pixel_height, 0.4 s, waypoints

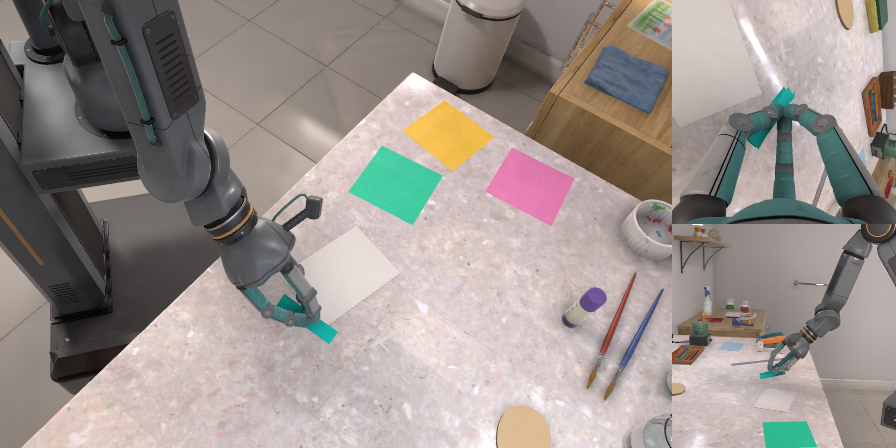R 11 675 290, 57 73 -38, -16 -35 -92, 0, tips 0 -9 149, 6 4 149, -6 4 149. Camera 741, 6 84 54, 100 -7 0

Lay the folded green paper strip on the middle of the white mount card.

R327276080499443500500t500506497i494496497m506495496
